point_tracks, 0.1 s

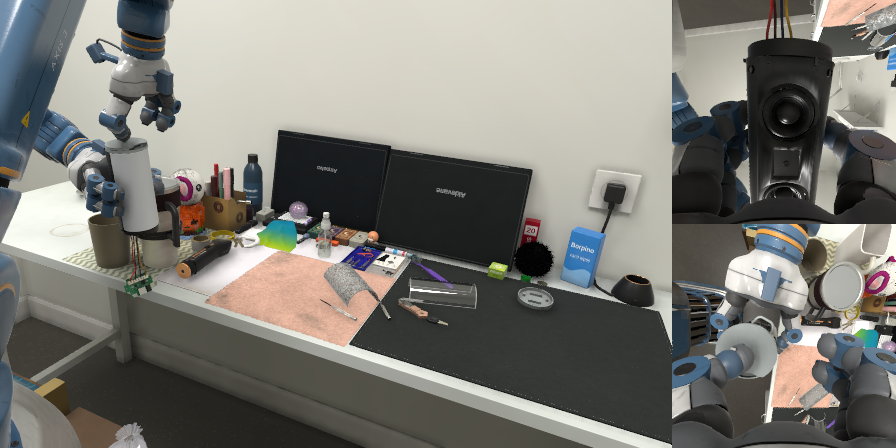R -312 -157 773, -26 80 54, 33 -45 83, 53, tips 0 -38 109, 15 38 112, -15 38 111. L -325 -54 783, 80 46 -38, 53 -26 81, 51, tips 0 39 115, 21 -34 117, -9 -35 117. Camera 473, 5 -93 -36
0: (142.1, 48.8, 0.709)
1: (122.3, 130.7, 0.743)
2: (153.1, 117.8, 0.804)
3: (0.000, -0.038, 0.109)
4: (0.015, 0.038, 0.112)
5: (-0.015, 0.038, 0.111)
10: (86.9, 158.7, 0.828)
11: (150.8, 185.2, 0.811)
12: (112.5, 194.2, 0.754)
13: (0.000, 0.039, 0.115)
14: (0.021, -0.034, 0.117)
15: (-0.009, -0.035, 0.117)

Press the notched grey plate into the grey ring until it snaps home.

0: (139.8, 41.9, 0.702)
1: (120.9, 125.5, 0.737)
2: (153.2, 111.1, 0.800)
3: (0.000, -0.042, 0.113)
5: (-0.015, 0.039, 0.112)
10: (86.0, 154.3, 0.825)
11: (146.5, 181.1, 0.801)
12: (116.1, 188.5, 0.757)
13: (0.000, 0.010, 0.102)
14: (0.015, -0.012, 0.108)
15: (-0.015, -0.012, 0.108)
